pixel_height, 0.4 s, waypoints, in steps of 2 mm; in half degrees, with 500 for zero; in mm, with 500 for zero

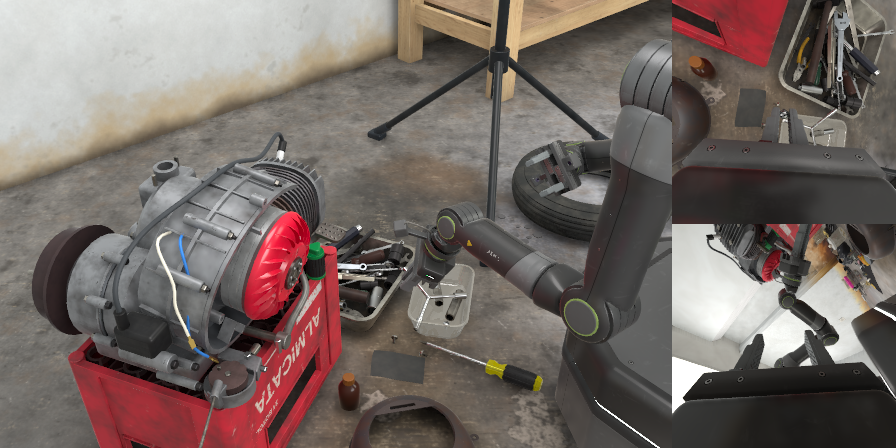R 391 802 1279, -63 -23 -74, 38 74 -56, 58. L 104 921 1098, -41 87 29, 18 -23 96, 12. Camera 1117, -2 58 82, 100 4 0

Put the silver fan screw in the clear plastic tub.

R538176158 L434283063484517451488
